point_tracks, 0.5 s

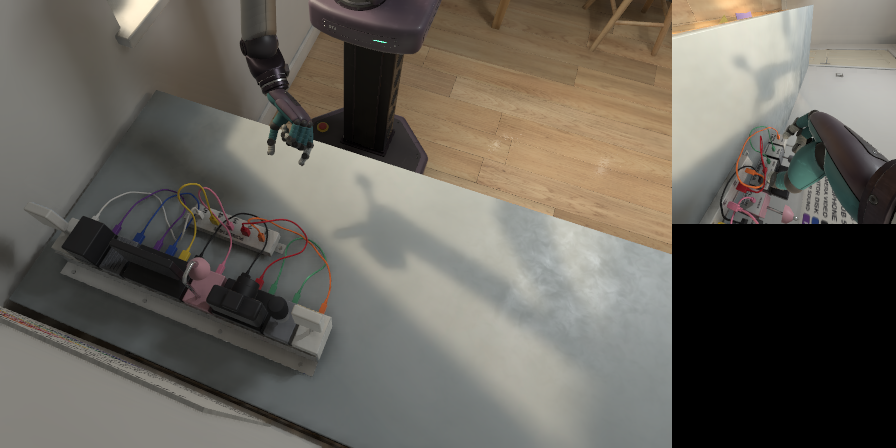R -108 -154 1033, -27 92 28, 93 33 -17, 38, tips 15 10 125, 15 83 126, 6 44 74, -10 40 66, -21 39 59. Base. Camera 1797, -1 -43 -90
0: (299.7, 99.6, 0.999)
1: (274.2, 149.5, 1.038)
2: (298.2, 157.4, 1.028)
3: (0.015, 0.010, 0.125)
4: (0.015, 0.083, 0.126)
5: (0.006, 0.044, 0.074)
6: (-0.010, 0.040, 0.066)
7: (-0.021, 0.039, 0.059)
base: (0.000, 0.000, 0.000)

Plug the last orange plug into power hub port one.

0: (330.5, 55.9, 0.943)
1: (302.1, 110.4, 0.982)
2: (328.2, 118.5, 0.972)
3: (0.015, 0.009, 0.125)
4: (0.015, 0.084, 0.126)
